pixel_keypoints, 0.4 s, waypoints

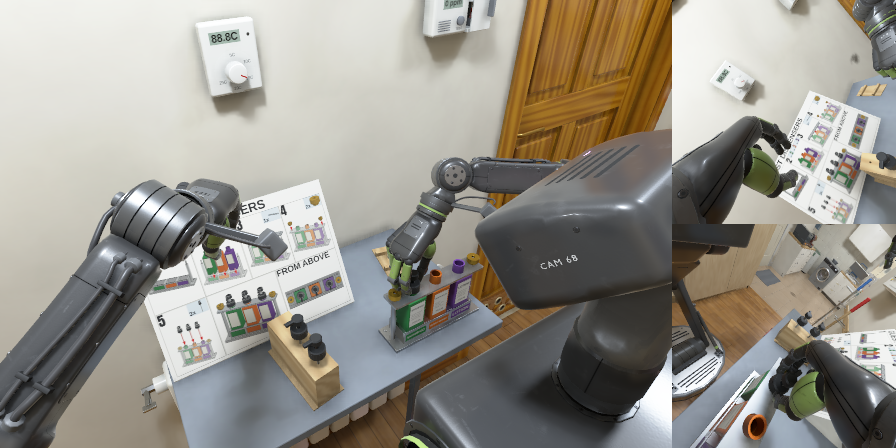R 152 115 823, 4 82 57, -77 39 -51, 24, tips 14 28 123, 23 67 125, 6 67 123, -10 41 62, -21 40 56. L -167 20 600, -18 53 83, -14 82 -55, 31, tips 15 -24 124, 24 -70 125, 6 -70 125, -10 -40 66, -21 -39 60. Base. Camera 1625, -4 -82 -58

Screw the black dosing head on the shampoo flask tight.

R580514501582587487568588515t504522493i498489497m500492497r500500496l500501497 L380446500379544498390496502t500500500i499500500m500500500r500500500l500499499 B500500500
